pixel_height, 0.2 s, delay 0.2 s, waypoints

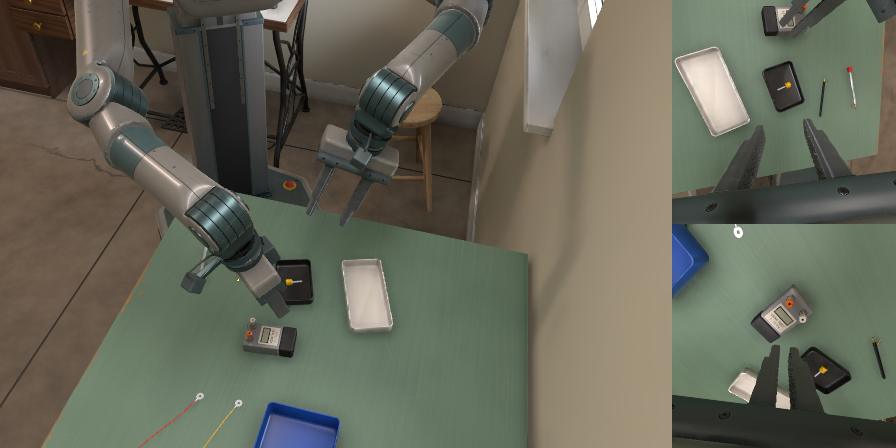R -49 839 566, 30 95 10, -55 8 83, 13. L 33 760 719, -30 95 -4, -95 -29 11, 53. Camera 918, 5 74 67, 100 -6 0

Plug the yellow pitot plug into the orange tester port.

R277306079501508501540 L327212158
